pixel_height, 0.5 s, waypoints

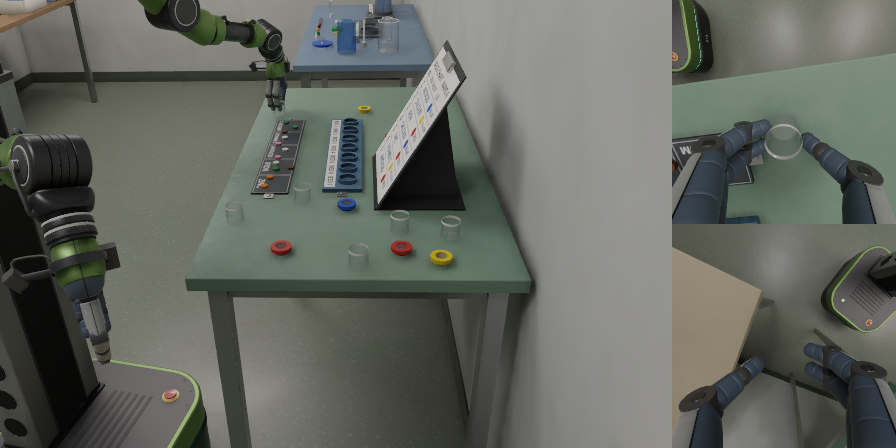R -324 524 630, 0 100 0, -46 0 89, 43, tips 0 -31 146, 12 30 147, -12 30 147. L -192 615 1863, 0 100 0, 27 0 96, 31, tips 0 26 146, 12 -23 147, -12 -23 147. Base. Camera 655, -1 49 87, 100 2 0

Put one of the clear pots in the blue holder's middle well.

R108382097499505499501t500500500i500501500m500501500 L291097078500519500483t500491497i500507498m500507498
